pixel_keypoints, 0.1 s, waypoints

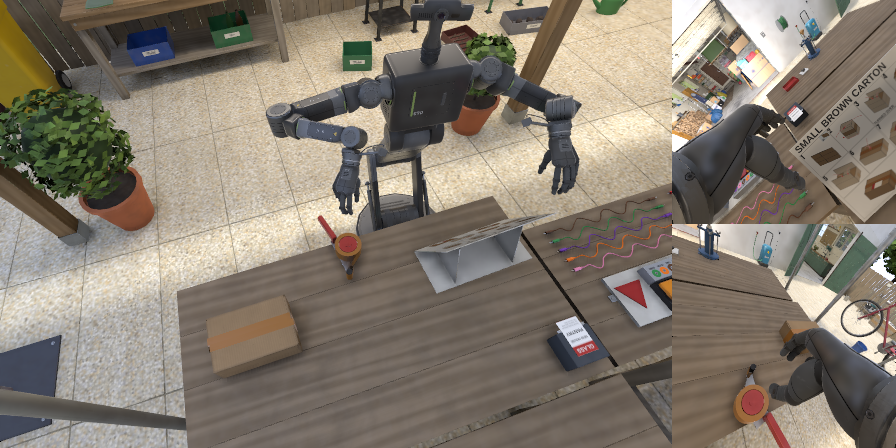R 58 -65 1185, 15 70 70, -42 69 -60, 48, tips 15 17 125, 21 81 125, 4 81 125, -9 31 72, -24 30 76. L 691 -142 1135, 7 72 69, -4 -69 72, 94, tips 15 7 124, 21 -101 126, 4 -101 126, -13 -102 122, -27 -99 105. Base. Camera 1281, -5 -54 -84

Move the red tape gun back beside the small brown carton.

R499441570511469562497488569t500500500i500500500m500500500r500500500l497501501 L724386500701417503719452497t500500500m500499500r500500500l500499500 B500500500
